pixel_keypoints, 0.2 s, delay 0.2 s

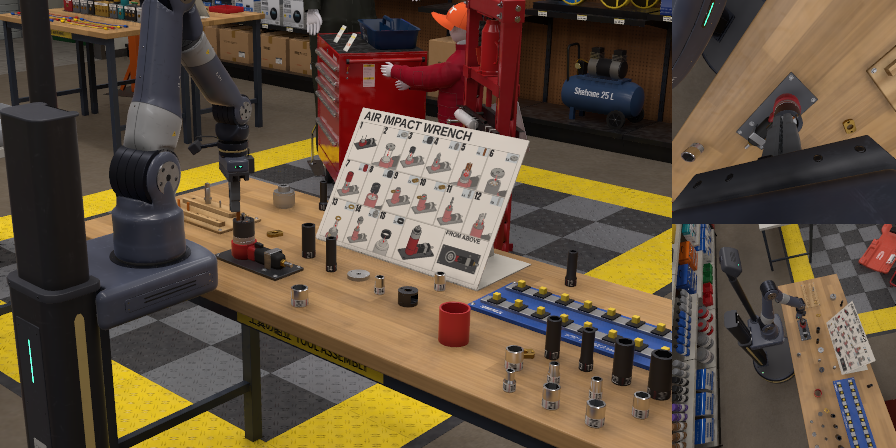R -229 -41 2263, 0 95 32, -29 -31 91, 2. Base. Camera 833, 0 -95 -33

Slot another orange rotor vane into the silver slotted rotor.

R397402502400480503399476500
